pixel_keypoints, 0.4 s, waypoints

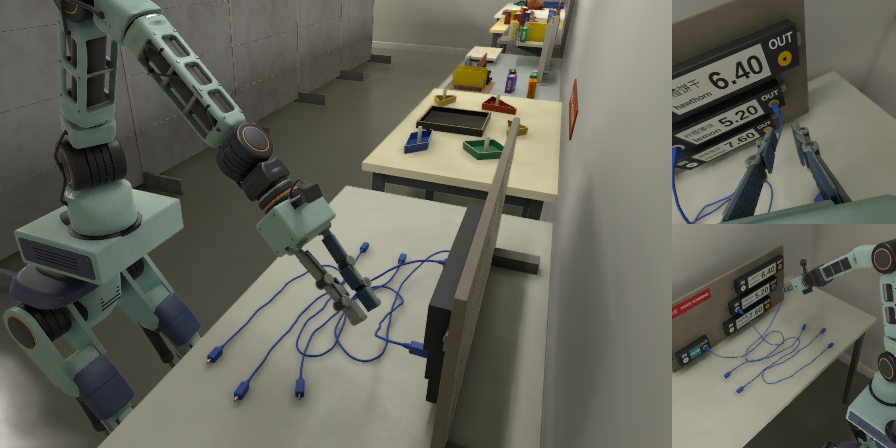R 34 116 747, 61 79 -4, -56 39 -73, 28. Base. Camera 666, 2 -88 -48

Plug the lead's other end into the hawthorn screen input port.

R451510612489605575463619595
